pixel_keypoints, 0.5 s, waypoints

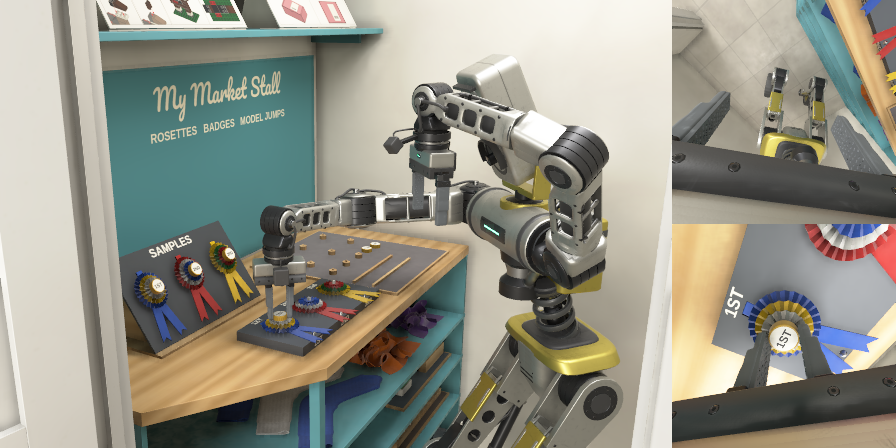R -124 194 1552, 0 96 28, 98 -5 19, 31. L 177 -25 1334, 0 96 28, -24 -27 93, 110. Base. Camera 1533, 0 -96 -27

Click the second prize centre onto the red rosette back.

R442543499429622498458619500 L594386500 B500500500
